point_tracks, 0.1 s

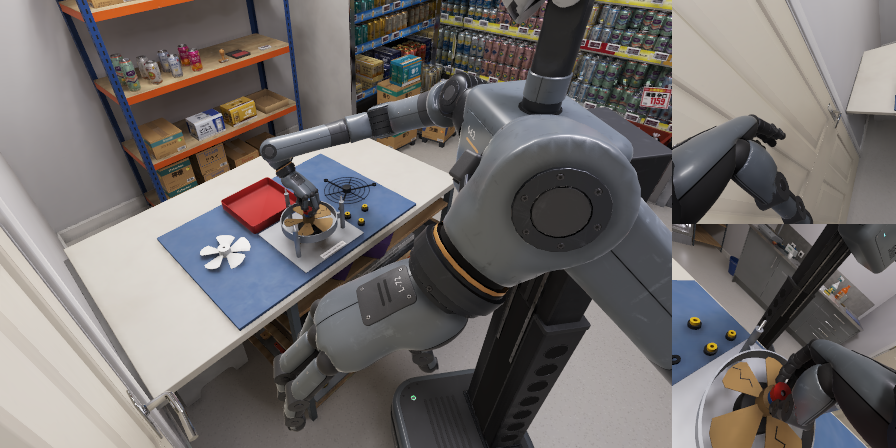R -90 -51 1323, 6 76 64, 79 36 -50, 22, tips 17 25 123, 25 63 125, 6 64 124, -13 42 57. L 23 129 358, 5 76 65, 99 -12 6, 96, tips 17 13 122, 29 -106 123, 6 -107 125, -18 -107 121. Base. Camera 946, -5 -76 -65
0: (303.5, 176.9, 1.246)
1: (302.7, 205.3, 1.334)
2: (312.4, 209.8, 1.313)
3: (0.017, 0.025, 0.123)
4: (0.025, 0.063, 0.125)
5: (0.006, 0.064, 0.124)
6: (-0.013, 0.042, 0.057)
10: (358.8, 277.6, 0.280)
11: (424.8, 359.4, 0.361)
12: (295.5, 378.1, 0.354)
13: (0.017, 0.013, 0.122)
14: (0.029, -0.106, 0.123)
15: (0.006, -0.107, 0.125)
16: (-0.018, -0.107, 0.121)
base: (0.000, 0.000, 0.000)

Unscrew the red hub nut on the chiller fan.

0: (303.6, 177.2, 1.245)
1: (302.6, 205.4, 1.334)
2: (312.8, 210.0, 1.312)
3: (0.017, 0.024, 0.123)
4: (0.025, 0.065, 0.125)
5: (0.006, 0.066, 0.124)
6: (-0.013, 0.041, 0.058)
10: (360.1, 277.9, 0.280)
11: (425.8, 359.7, 0.361)
12: (296.4, 378.4, 0.354)
